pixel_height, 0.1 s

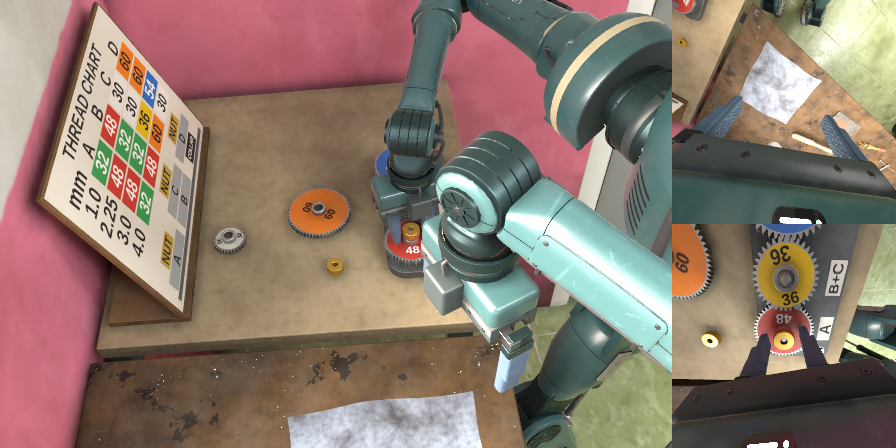R 50 925 751, 0 100 0, 96 0 29, 40. L 83 630 385, 0 100 0, 45 0 -89, 110. Base. Camera 979, -6 77 64, 100 7 0

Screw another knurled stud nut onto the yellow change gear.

R409226063500468499500
